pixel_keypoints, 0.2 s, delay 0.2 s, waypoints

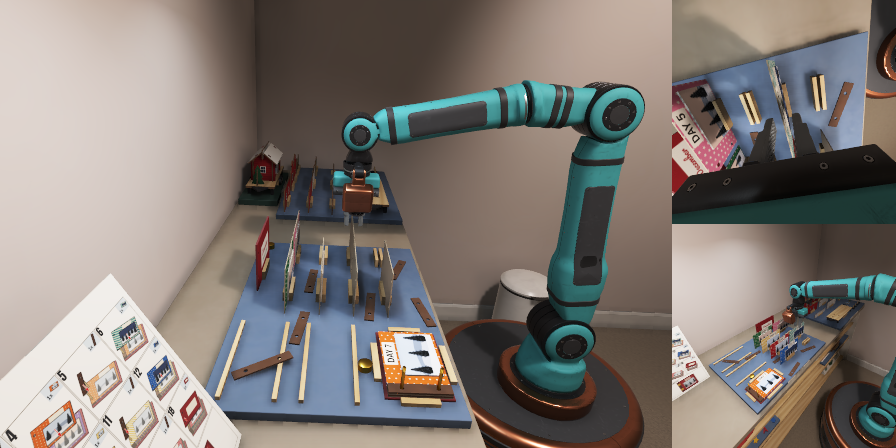R 44 -9 1071, -5 92 39, 100 5 2, 24. Base. Camera 532, 5 -92 -38

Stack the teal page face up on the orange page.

R520431505508499504525500504 B500500500
